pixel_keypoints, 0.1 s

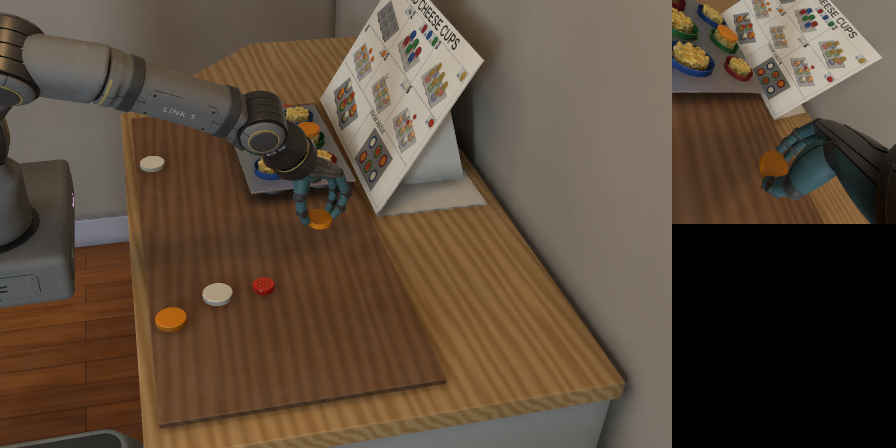R -25 -16 1260, -3 82 57, 79 -33 51, 33, tips 13 15 104, 18 61 105, 3 60 105. Base. Camera 788, 3 -82 -57

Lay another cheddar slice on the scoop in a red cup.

R484329528474442530492428526t500505499i500497500m500498500 B500500500
